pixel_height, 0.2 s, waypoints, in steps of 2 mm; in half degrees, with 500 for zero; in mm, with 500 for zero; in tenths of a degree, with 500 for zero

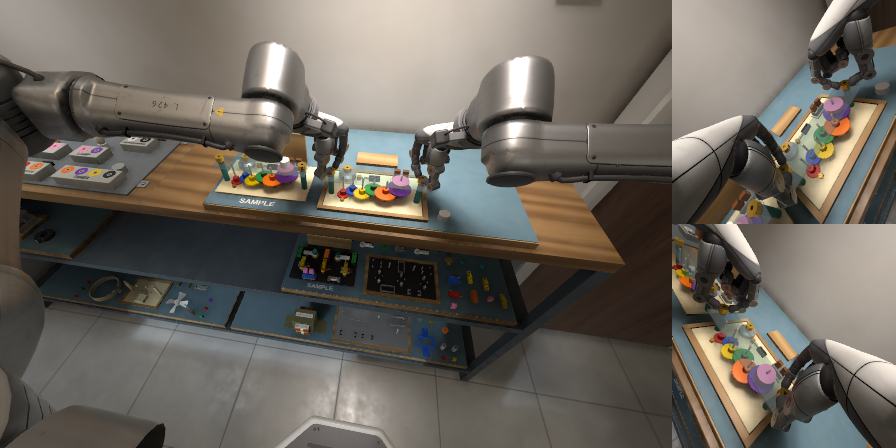R 175 349 442, 0 100 0, -25 0 97, 3, tips 18 39 122, 19 67 123, 7 48 68, -12 46 60. L -11 348 472, 0 100 0, -54 0 -84, 3, tips 18 -38 122, 19 -66 123, 7 -48 68, -11 -46 60. Base. Camera 1296, 0 73 68, 100 0 0

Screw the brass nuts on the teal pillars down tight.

R422179474500500500497t504533482i506467477m500499501r500500500 L329170474501511500497t505466481i507532478m500500500r500500500 B500500500
